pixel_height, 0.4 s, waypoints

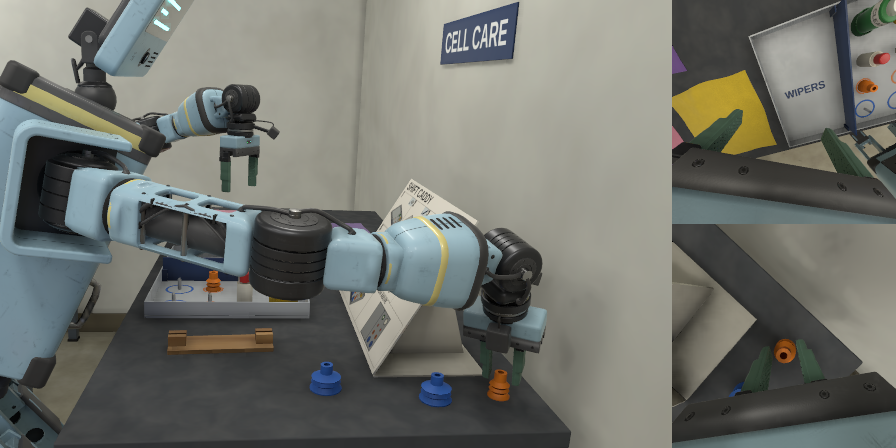R 280 422 869, 14 95 28, 89 0 -46, 35. L -227 255 1500, 0 100 -1, -40 -1 -92, 110. Base. Camera 462, 1 22 97, 100 -5 0

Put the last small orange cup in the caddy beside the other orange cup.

R501371039500500500494 L239183207501498500500 B500500500
